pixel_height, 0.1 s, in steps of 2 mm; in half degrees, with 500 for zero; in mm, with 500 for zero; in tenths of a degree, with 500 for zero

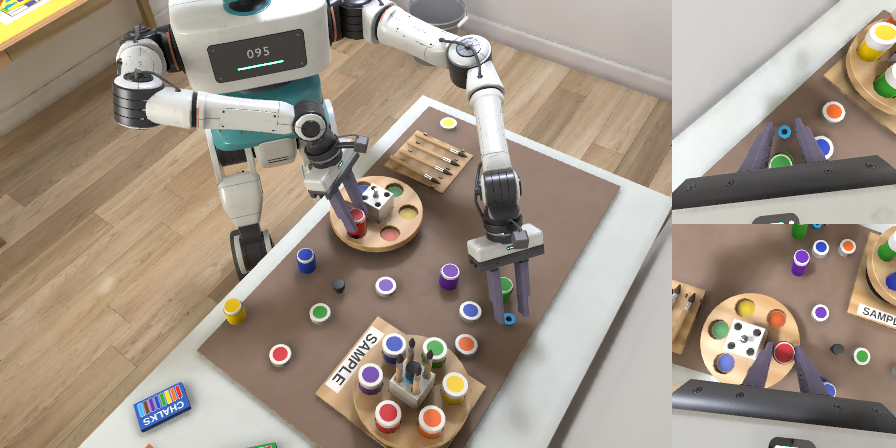R -15 933 741, 30 94 -16, -46 0 -89, 39. L 279 981 532, 14 86 -48, -96 0 -29, 39. Base. Camera 1790, -5 79 61, 100 6 0

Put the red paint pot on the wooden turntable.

R355220424499500499462 L510312402
